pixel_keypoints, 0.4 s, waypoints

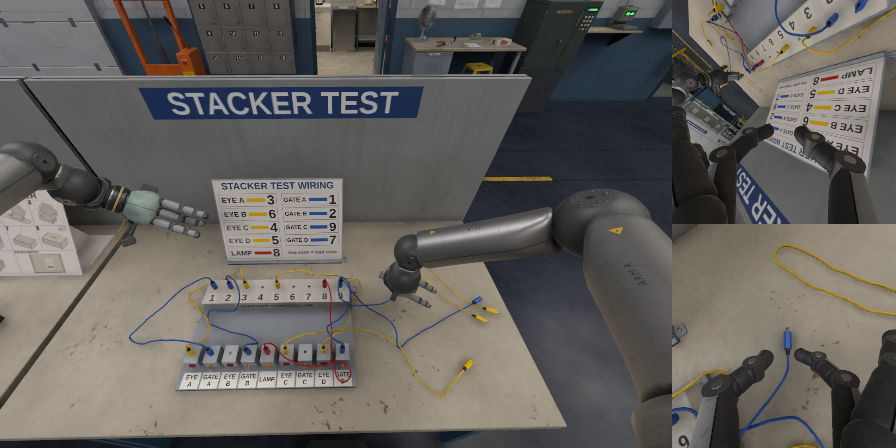R 194 186 818, 17 28 94, 89 37 -27, 23, tips 0 -21 145, 23 102 129, 0 20 146, -23 102 129. L -363 -4 674, 72 31 62, -62 -9 78, 23, tips 0 21 145, 23 -102 129, 0 -19 147, -23 -99 133. Base. Head 0 45. Camera 790, 0 -70 -71

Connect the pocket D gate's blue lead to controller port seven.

R566589537557582533567585540t500499500i500500501m500500501r500500500 L305472500358495505361497496t500500500i500500500m500500500r500497497 B500500500
